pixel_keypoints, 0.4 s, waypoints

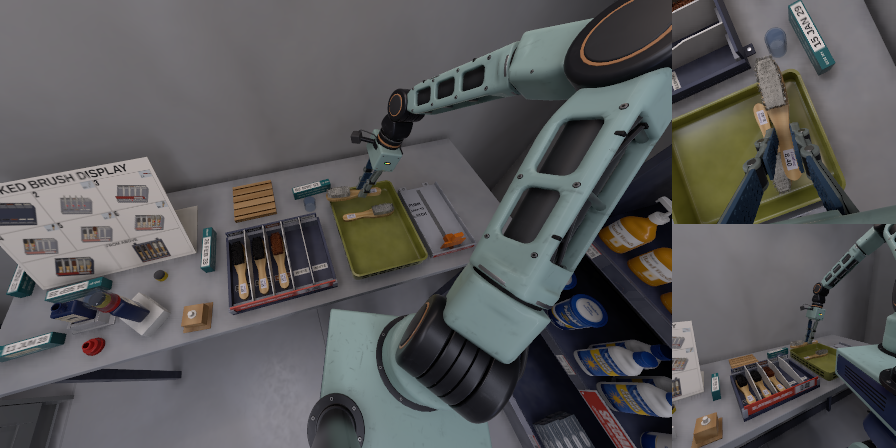R 85 -113 766, -27 54 80, -12 -84 52, 21. Base. Camera 696, 0 -53 -85

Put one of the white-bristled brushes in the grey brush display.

R519426408506471433509458428 B500500500
